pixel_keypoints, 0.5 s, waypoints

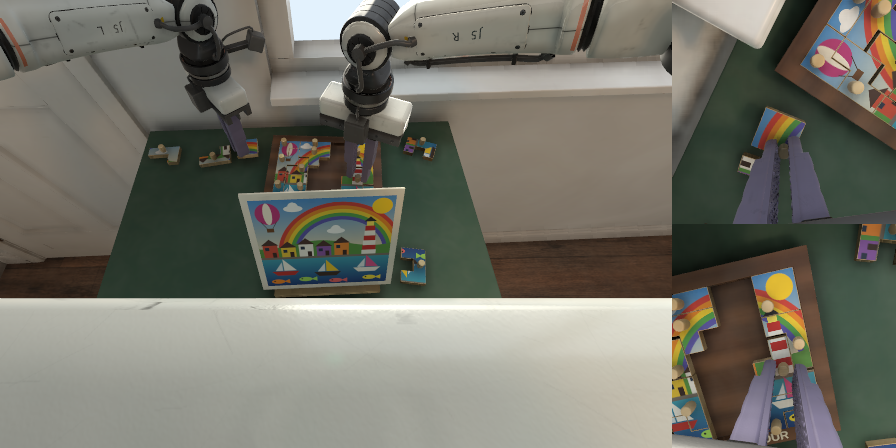R 43 -100 583, 0 47 88, 92 34 -18, 18. L -199 -160 632, 0 48 88, 64 68 -37, 10. Base. Head 0 62. Camera 523, 0 -47 -88

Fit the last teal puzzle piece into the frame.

R562356355536426386563435389 L414284429432370444426360440 B500500500 E499499
